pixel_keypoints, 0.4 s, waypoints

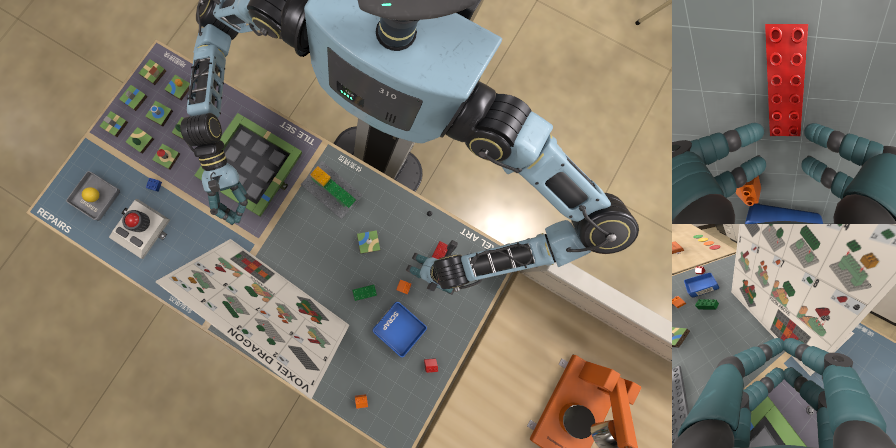R -254 -21 966, 21 86 46, -97 26 -3, 0, tips 19 -7 130, 19 7 130, -19 6 130, -19 -7 130. L 265 142 1099, 1 15 99, 88 47 -8, 34, tips 19 25 109, 19 -25 109, -19 -25 109, -19 25 109. Base. Camera 1115, -1 -15 -99

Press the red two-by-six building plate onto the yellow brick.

R382420500403484500393488500t500501499i500496499m500496499r500503499 L601571509600581508581565509t500499500i500499500m500499500r500501500 B499500500
